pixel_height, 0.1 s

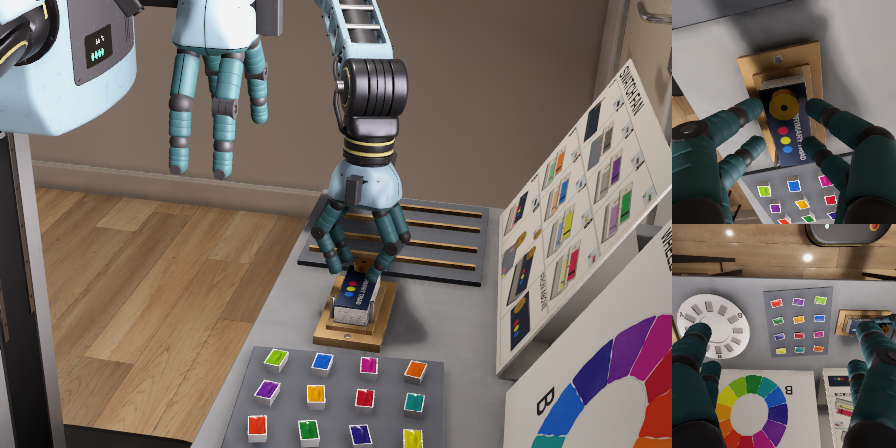R -92 291 768, 0 100 0, 16 0 99, 112, tips 19 -66 131, 19 66 131, -19 66 131, -19 -66 131. L 46 547 1005, -3 100 -8, 92 0 -39, 33, tips 19 24 131, 19 -24 131, -19 -24 131, -19 24 131. Base. Camera 611, 1 44 90, 100 -3 0

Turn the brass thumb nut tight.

R221131320 L368262065500422500499t500501500i500500500m500500500r500500500 B500500500
